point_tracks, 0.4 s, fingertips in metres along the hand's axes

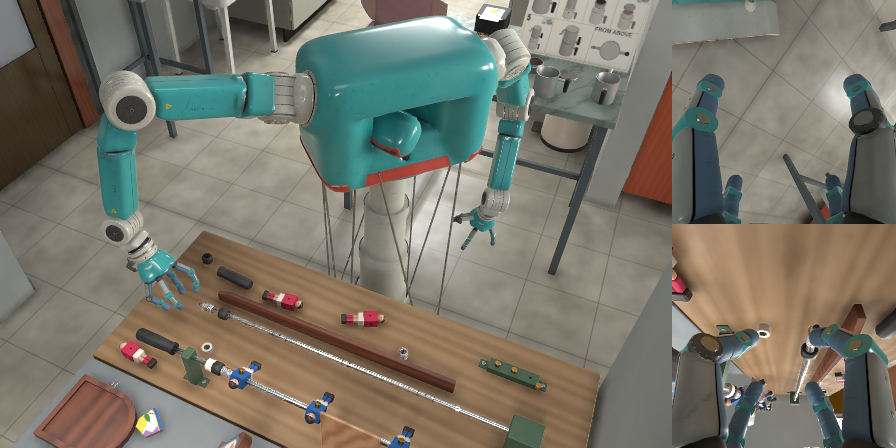R -361 170 1412, 49 78 37, 85 -53 -1, 64, tips 0 -38 123, 39 0 123, 0 39 123, -38 0 123. L 457 24 2023, -11 45 89, -83 -53 17, 126, tips 0 73 123, 73 0 123, 0 -73 123, -73 0 123. Base. Camera 2032, -1 -71 -70
0: (147.8, 256.7, 1.367)
1: (164.0, 305.8, 1.412)
2: (194.6, 286.7, 1.411)
3 thumb: (0.000, -0.038, 0.123)
4 index: (0.039, 0.000, 0.123)
5 middle: (0.000, 0.039, 0.123)
6 ring: (-0.038, 0.000, 0.123)
10: (484.3, 213.3, 1.916)
11: (453.6, 218.5, 2.035)
12: (491.9, 241.9, 2.010)
13 thumb: (0.000, 0.073, 0.123)
14 index: (0.073, 0.000, 0.123)
15 middle: (0.000, -0.073, 0.123)
16 ring: (-0.073, 0.000, 0.123)
base: (0.000, 0.000, 0.000)

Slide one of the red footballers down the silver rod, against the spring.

0: (115.5, 265.4, 1.301)
1: (116.4, 314.0, 1.358)
2: (153.3, 303.4, 1.367)
5 middle: (0.000, 0.038, 0.123)
6 ring: (-0.039, 0.000, 0.123)
